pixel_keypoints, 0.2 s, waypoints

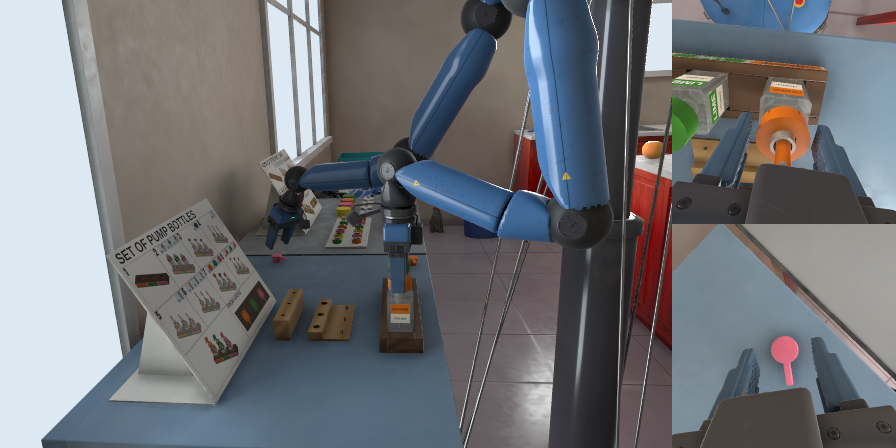R -175 52 1524, -31 79 53, 66 -22 72, 52. L 126 111 1002, 5 97 26, -20 26 -94, 59. Base. Camera 499, -5 -97 -26

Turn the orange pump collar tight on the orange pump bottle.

R452477500 L561495499569593499555572499 B500500500
